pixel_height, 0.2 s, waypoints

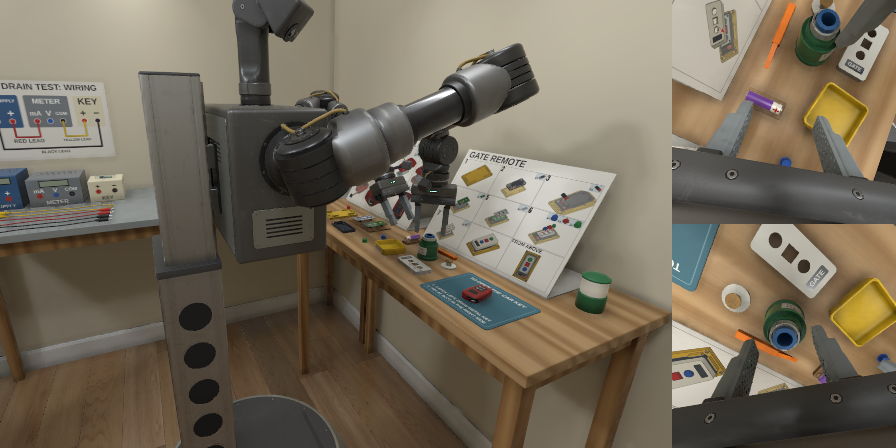R 255 329 950, 0 100 -1, -95 0 30, 56. L 198 337 1065, 38 83 -40, -77 5 -63, 63. Base. Camera 412, 1 32 95, 100 -2 0

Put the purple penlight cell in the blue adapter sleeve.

R435228097501494500513 L401218074520521489468 B500500500
